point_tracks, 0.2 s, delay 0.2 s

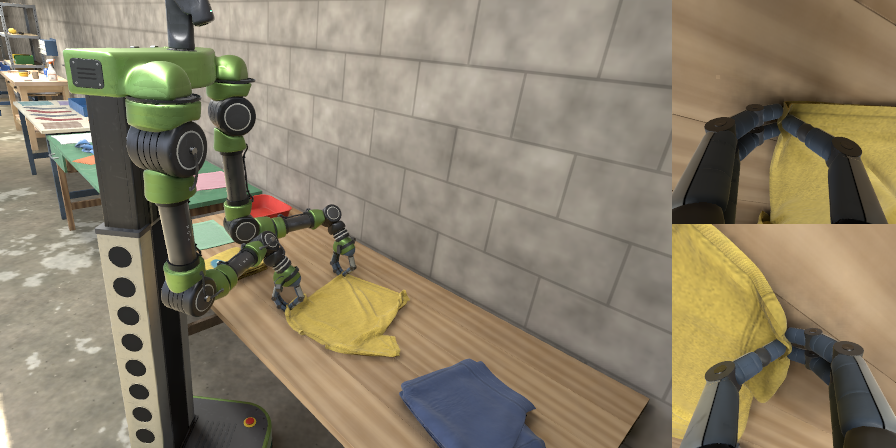R -159 278 1449, 0 93 38, -99 -6 14, 0, tips 0 -6 139, 12 10 143, -12 10 143. L 28 193 1682, -3 93 37, 83 23 -51, 0, tips 0 7 140, 12 -9 143, -12 -9 143. Base. Camera 850, 7 -92 -39
0: (286.0, 274.3, 1.403)
1: (290.5, 306.0, 1.447)
2: (284.7, 305.6, 1.450)
3: (0.000, -0.006, 0.139)
4: (0.012, 0.010, 0.143)
5: (-0.012, 0.010, 0.143)
10: (343.3, 244.4, 1.638)
11: (344.3, 273.2, 1.677)
12: (340.0, 271.7, 1.687)
13: (0.000, 0.007, 0.140)
14: (0.012, -0.009, 0.143)
15: (-0.012, -0.009, 0.143)
base: (0.000, 0.000, 0.000)

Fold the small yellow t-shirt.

0: (287.2, 276.0, 1.405)
1: (292.4, 307.7, 1.448)
2: (285.3, 307.1, 1.452)
3: (0.000, -0.011, 0.143)
4: (0.012, 0.011, 0.145)
5: (-0.012, 0.012, 0.145)
10: (343.9, 245.7, 1.637)
11: (345.7, 274.7, 1.675)
12: (339.8, 272.7, 1.688)
13: (0.000, 0.012, 0.143)
14: (0.012, -0.012, 0.145)
15: (-0.012, -0.012, 0.145)
